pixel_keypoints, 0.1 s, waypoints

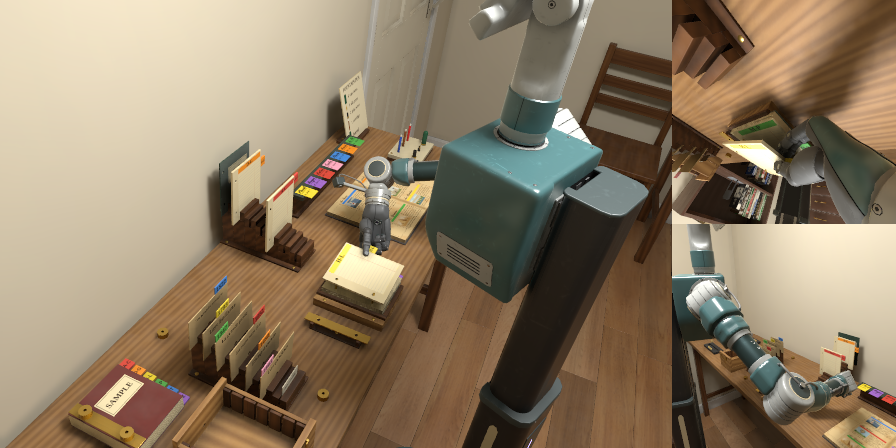R 70 73 1374, -11 60 -79, -3 79 61, 0, tips 15 38 124, 23 53 125, 7 54 125, -10 43 56, -22 42 51. Base. Camera 955, 9 -79 -60

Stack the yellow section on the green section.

R532499500529542502528547498t501515495i498492496m499495497r500499501l501499501 B499500500
